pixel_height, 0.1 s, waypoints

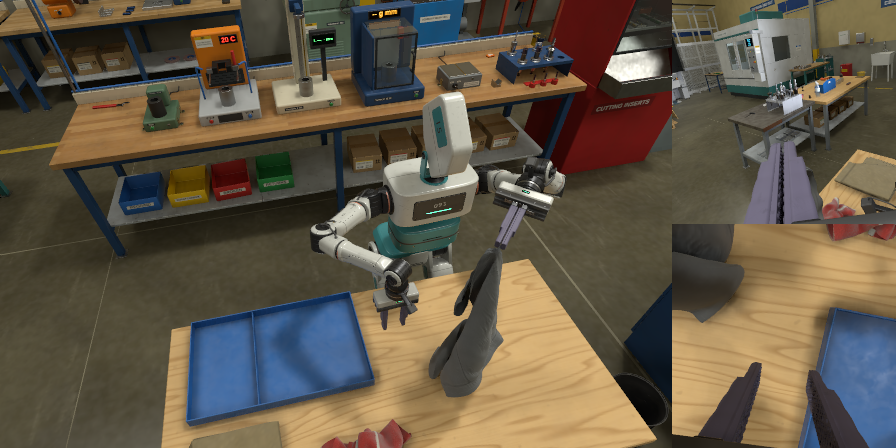R 133 1164 713, 0 100 0, -97 0 -25, 50. L 363 738 664, -55 18 -81, -83 0 56, 2. Base. Camera 1386, -3 70 71, 100 4 0

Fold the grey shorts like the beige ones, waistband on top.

R392322222 L496250628500500500502 B500500500
